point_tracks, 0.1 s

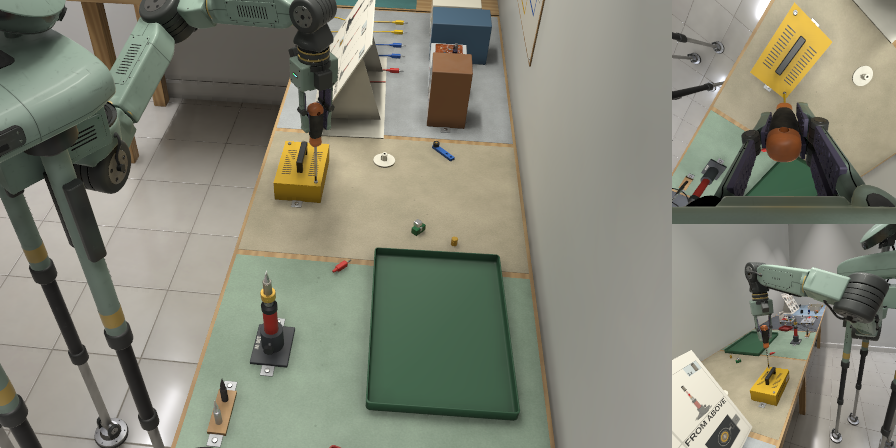R -45 -218 1456, -1 74 67, 85 -34 39, 31. Base. Camera 1038, 0 -74 -67
0: (312.9, 69.0, 1.375)
1: (303.1, 123.1, 1.446)
2: (323.8, 116.2, 1.465)
base: (0.000, 0.000, 0.000)

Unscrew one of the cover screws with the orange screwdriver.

0: (311.9, 67.7, 1.373)
1: (308.3, 118.8, 1.452)
2: (317.7, 118.1, 1.455)
